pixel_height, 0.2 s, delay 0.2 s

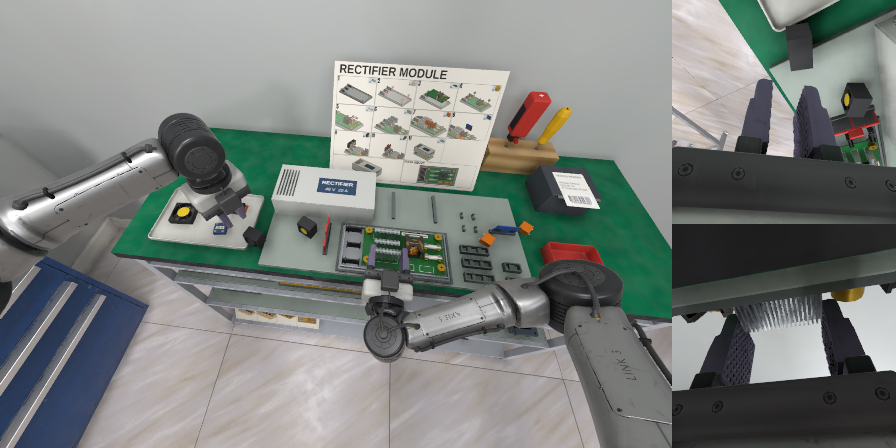R 114 516 258, 14 0 99, -99 0 14, 57. L -213 433 308, 0 100 0, 71 0 71, 21. Camera 584, 0 84 55, 100 0 0

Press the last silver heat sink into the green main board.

R386255062500500500490 L230213151500500500500
